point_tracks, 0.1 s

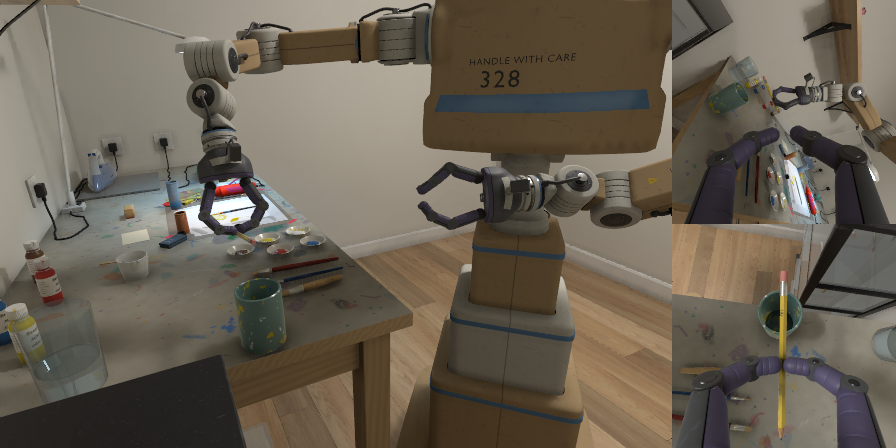R -167 19 697, 20 98 -6, -89 16 -44, 1, tips 0 -10 130, 0 7 131. L 146 -42 671, -100 5 0, -5 -100 6, 10, tips 0 14 144, 0 -12 143. Camera 1185, -5 -94 -35
0: (223.7, 165.9, 0.704)
1: (242.9, 233.3, 0.702)
2: (230.8, 235.4, 0.693)
3: (0.000, -0.010, 0.130)
4: (0.000, 0.007, 0.131)
10: (497.4, 193.9, 0.671)
11: (423.6, 188.2, 0.672)
12: (424.7, 206.5, 0.670)
13: (0.000, 0.014, 0.144)
14: (0.000, -0.012, 0.143)

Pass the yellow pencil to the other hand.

0: (248.3, 152.5, 0.708)
1: (271.0, 218.3, 0.704)
2: (260.0, 220.5, 0.694)
3: (0.000, -0.003, 0.125)
4: (0.000, -0.005, 0.123)
10: (491.2, 194.2, 0.671)
11: (417.2, 183.9, 0.673)
12: (418.9, 211.8, 0.670)
13: (0.000, 0.022, 0.146)
14: (0.000, -0.021, 0.147)
